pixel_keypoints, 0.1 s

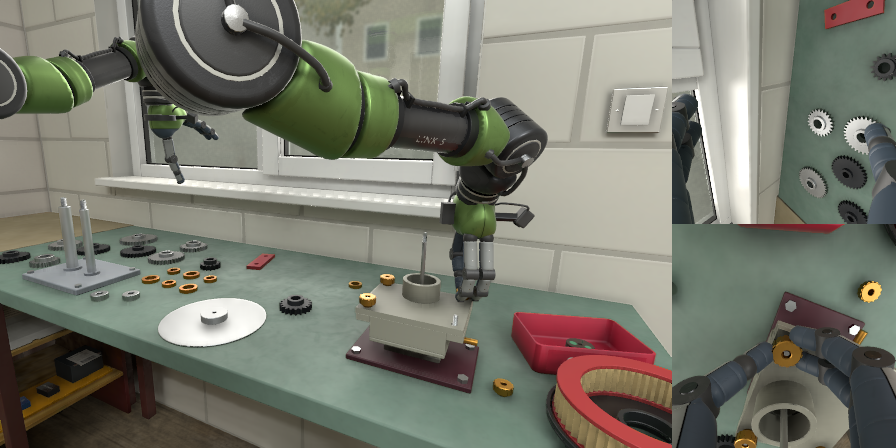R 199 99 562, -2 98 20, 1 20 -98, 13, tips 0 -16 144, 12 13 146, -12 15 146. L -346 -169 900, 27 58 77, -33 80 -49, 126, tips 0 75 145, 12 -74 147, -12 -74 147. Base. Camera 315, 2 -98 -21

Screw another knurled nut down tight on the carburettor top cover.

R632480501625590489625597514t500528485i500478490m500476488 L330338500344429500374366500 B500500500
